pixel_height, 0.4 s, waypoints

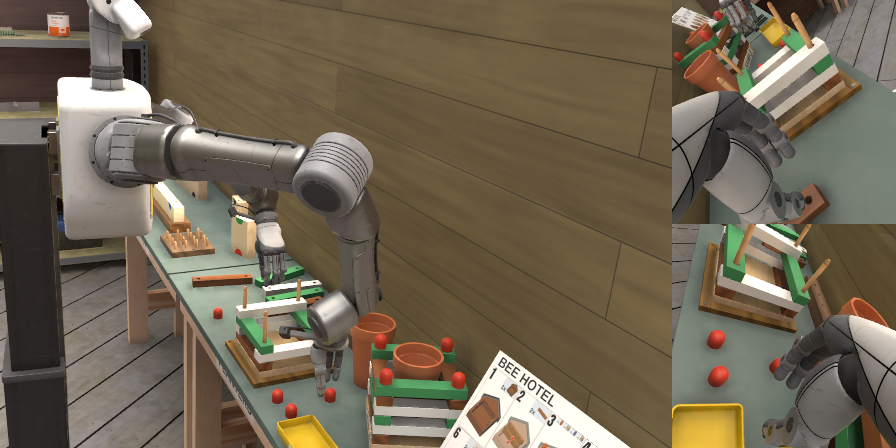R 24 813 1341, 0 100 0, 8 0 100, 41, tips 14 22 134, 25 79 135, 7 79 135, -11 80 132. L -138 809 1860, 1 100 0, -40 1 92, 36, tips 14 -25 134, 25 -77 136, 6 -77 135, -12 -77 132. Camera 926, 2 33 94, 100 -7 0

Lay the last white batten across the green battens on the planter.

R320381113500500500501t500500500i500500500m500500500 L288274064501499501499t500500500i500501500m500500500r500500500
